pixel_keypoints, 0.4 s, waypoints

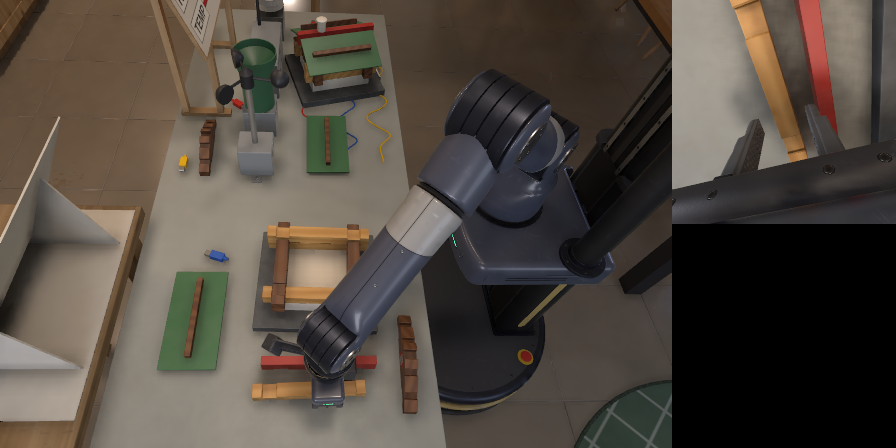R -20 274 770, -6 56 83, -5 -83 56, 47. Base. Camera 839, 5 -57 -82

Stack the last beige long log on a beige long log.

R490713540488770538487718531 B500500500
